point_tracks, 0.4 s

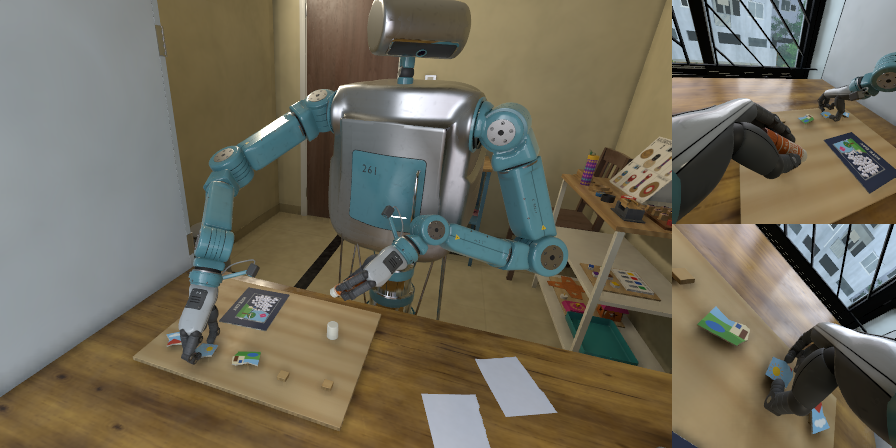R -269 262 707, -3 92 39, -21 37 -90, 18, tips 17 24 107, 17 69 107, 6 44 69. L 21 137 759, -73 50 47, 31 -36 88, 16, tips 17 -31 124, 24 -61 125, 6 -61 125. Base. Camera 1299, 3 -92 -39
0: (195.6, 302.6, 0.660)
1: (208.0, 345.2, 0.723)
2: (197.7, 358.2, 0.690)
3: (0.017, 0.024, 0.107)
4: (0.017, 0.069, 0.107)
5: (0.006, 0.044, 0.069)
10: (388.3, 260.8, 0.702)
11: (346.9, 281.4, 0.774)
12: (342.2, 290.0, 0.743)
13: (0.017, -0.031, 0.124)
14: (0.024, -0.061, 0.125)
15: (0.006, -0.061, 0.125)
base: (0.000, 0.000, 0.000)

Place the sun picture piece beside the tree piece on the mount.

0: (199.1, 296.4, 0.664)
1: (210.7, 339.6, 0.727)
2: (201.4, 351.4, 0.695)
3: (0.017, 0.025, 0.106)
4: (0.017, 0.066, 0.107)
5: (0.006, 0.044, 0.068)
10: (388.3, 260.8, 0.702)
11: (345.9, 283.1, 0.768)
12: (343.2, 288.1, 0.749)
13: (0.018, -0.054, 0.116)
14: (0.021, -0.048, 0.122)
15: (0.006, -0.051, 0.120)
